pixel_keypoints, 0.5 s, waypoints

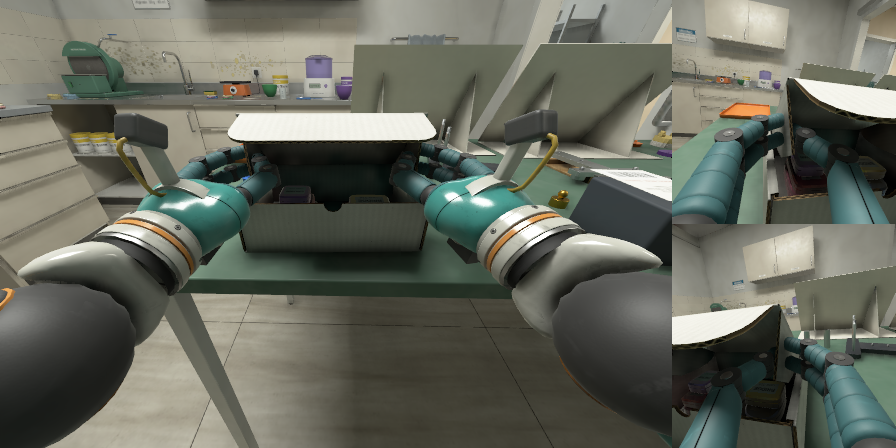R 98 -78 299, -24 -59 77, 97 -8 24, 0, tips 0 -8 146, 12 7 146, -12 7 145. L -106 -75 298, 15 -60 79, 99 3 -16, 0, tips 0 9 145, 12 -6 146, -12 -6 145. Base. Head 0 32. Camera 200, 0 -85 -52

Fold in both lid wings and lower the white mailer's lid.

R651490474570406480588405484t500496500i500504500m500504500 L355494505423410504408409504t500485492i500515493m500507498 E500500
